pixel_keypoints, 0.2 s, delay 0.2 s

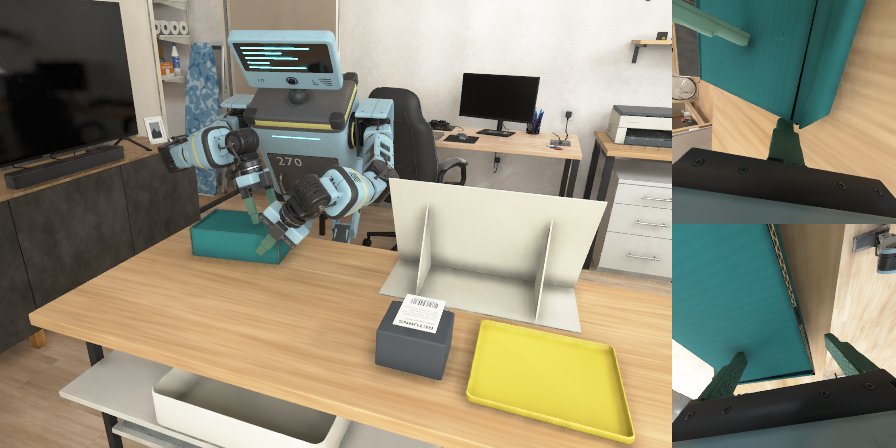R -195 -26 1312, 29 94 16, 32 -25 91, 108. L -185 63 1178, -62 63 47, 73 69 3, 0. Base. Camera 1350, 1 -93 -37

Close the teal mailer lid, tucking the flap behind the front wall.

R414399483419468493436456477 L466464459440516462434508462 B500500500
